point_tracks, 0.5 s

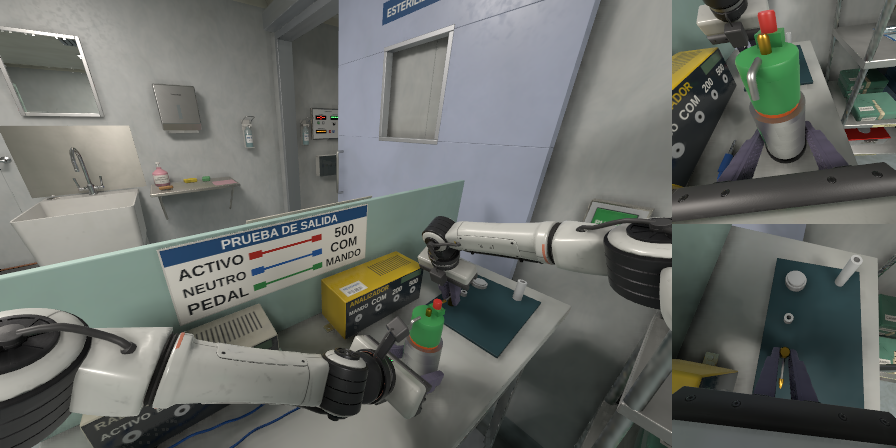R 325 208 693, 37 72 59, 61 29 -74, 16. L 170 286 501, 63 32 71, 65 28 -71, 67. Base. Camera 1368, 0 -93 -38
0: (445.8, 270.8, 0.623)
1: (444.1, 293.4, 0.706)
2: (456.4, 300.0, 0.680)
10: (390.4, 369.0, 0.417)
11: (438.5, 378.8, 0.470)
12: (400.4, 349.3, 0.532)
base: (0.000, 0.000, 0.000)

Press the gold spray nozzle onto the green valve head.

0: (446.8, 249.2, 0.567)
1: (446.7, 277.3, 0.648)
2: (457.3, 282.6, 0.626)
10: (390.5, 368.9, 0.416)
11: (436.6, 377.1, 0.473)
12: (401.9, 350.3, 0.529)
